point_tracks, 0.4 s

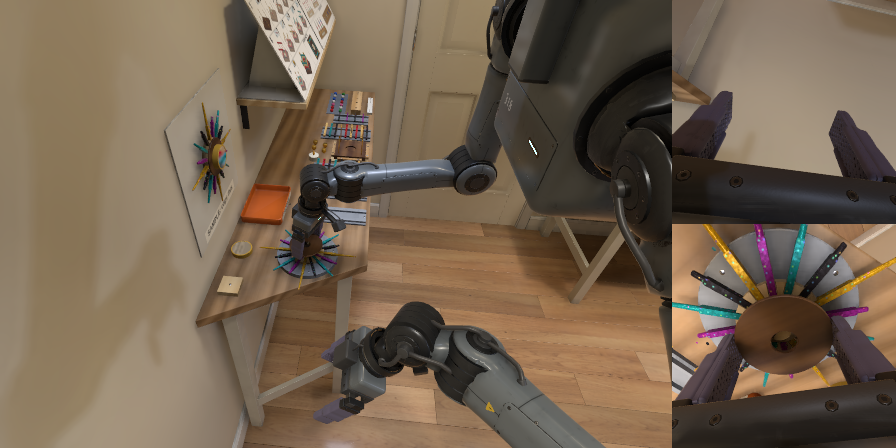R -78 50 1051, -14 70 70, -47 58 -67, 86. L -13 269 657, -58 57 58, -9 66 -75, 94. Base. Camera 794, 3 -75 -67
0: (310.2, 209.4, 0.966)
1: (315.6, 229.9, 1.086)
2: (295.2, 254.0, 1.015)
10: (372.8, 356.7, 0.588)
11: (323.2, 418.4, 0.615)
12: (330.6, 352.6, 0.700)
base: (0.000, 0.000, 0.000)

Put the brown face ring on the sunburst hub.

0: (311.2, 210.1, 0.971)
1: (315.7, 231.3, 1.087)
2: (297.3, 253.3, 1.023)
10: (372.4, 356.7, 0.587)
11: (322.7, 418.5, 0.614)
12: (330.2, 352.6, 0.699)
